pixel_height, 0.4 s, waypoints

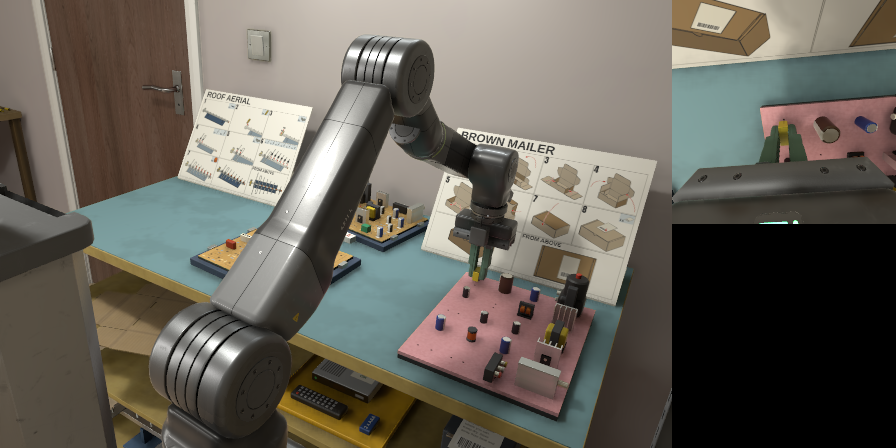R 307 526 967, 0 100 0, 85 0 -53, 11. Base. Camera 568, 1 41 91, 100 -3 0

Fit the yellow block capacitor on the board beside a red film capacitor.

R453250085500482500496 B500500500
